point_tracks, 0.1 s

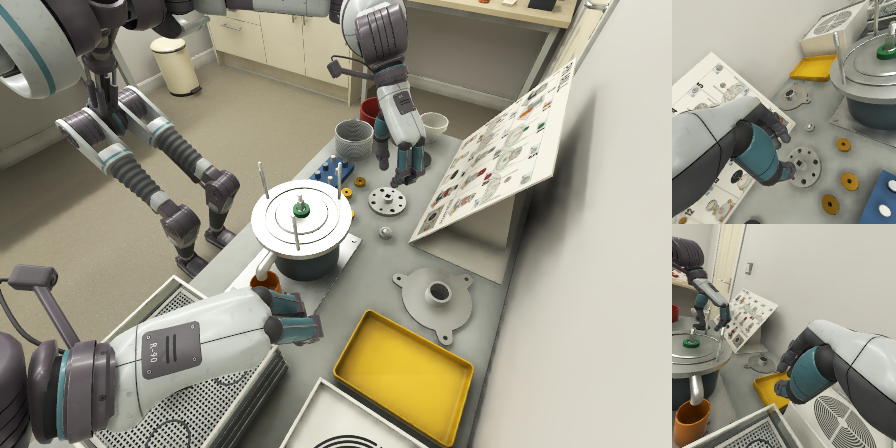R -64 123 363, 36 30 88, 89 -39 -23, 15, tips 21 40 153, 30 75 154, 6 75 154. L 120 -115 661, 0 64 77, -50 -67 55, 35, tips 21 -31 153, 34 -86 155, 9 -85 154. Base. Camera 540, 1 -63 -77
0: (206.0, 326.8, 0.257)
1: (267.6, 332.3, 0.367)
2: (292.9, 323.0, 0.359)
3: (0.021, 0.040, 0.153)
4: (0.030, 0.075, 0.154)
5: (0.006, 0.075, 0.154)
10: (400.8, 118.7, 0.568)
11: (383.9, 162.0, 0.676)
12: (399.2, 176.7, 0.646)
13: (0.021, -0.031, 0.153)
14: (0.034, -0.086, 0.155)
15: (0.009, -0.085, 0.154)
base: (0.000, 0.000, 0.000)

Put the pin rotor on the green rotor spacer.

0: (206.3, 327.0, 0.258)
1: (267.8, 332.4, 0.368)
2: (293.1, 323.2, 0.360)
3: (0.022, 0.040, 0.153)
4: (0.030, 0.076, 0.154)
5: (0.006, 0.076, 0.154)
10: (400.5, 120.0, 0.569)
11: (383.5, 162.8, 0.677)
12: (399.0, 177.8, 0.646)
13: (0.021, -0.030, 0.154)
14: (0.033, -0.086, 0.155)
